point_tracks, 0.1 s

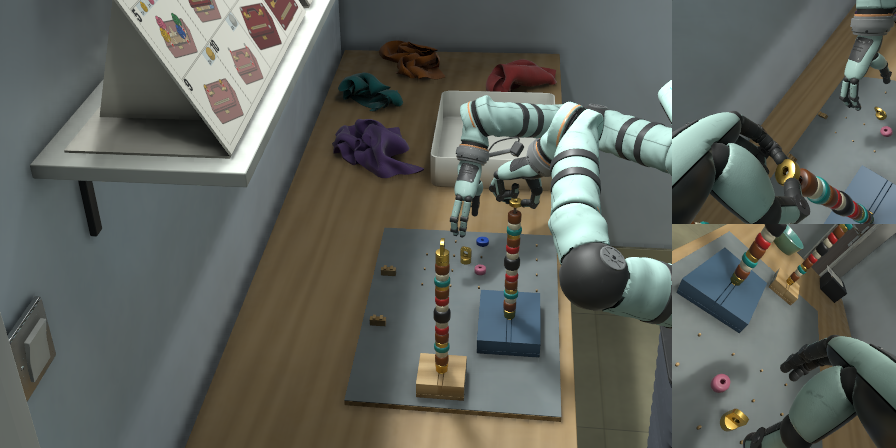R 259 -6 1963, 5 84 54, -45 50 -74, 66, tips 13 2 104, 17 80 105, 3 81 105. L 302 -30 1689, 9 79 60, 90 19 -39, 9, tips 14 -24 91, 15 -52 91, 5 -38 53. Base. Camera 1176, -5 -84 -54
0: (467.9, 166.4, 1.898)
1: (474.7, 209.1, 1.994)
2: (459.0, 230.9, 1.931)
3: (0.013, 0.002, 0.104)
4: (0.017, 0.080, 0.105)
5: (0.003, 0.081, 0.105)
10: (515.1, 145.6, 1.616)
11: (521.9, 206.8, 1.683)
12: (505.5, 203.6, 1.694)
13: (0.014, -0.024, 0.091)
14: (0.015, -0.052, 0.091)
15: (0.005, -0.038, 0.053)
base: (0.000, 0.000, 0.000)

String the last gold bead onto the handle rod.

0: (467.9, 166.9, 1.899)
1: (473.0, 211.8, 1.988)
2: (460.7, 228.9, 1.938)
3: (0.013, 0.010, 0.104)
4: (0.018, 0.069, 0.105)
5: (0.003, 0.069, 0.105)
10: (513.9, 151.5, 1.618)
11: (519.1, 210.7, 1.689)
12: (507.7, 208.5, 1.697)
13: (0.014, -0.026, 0.089)
14: (0.016, -0.047, 0.089)
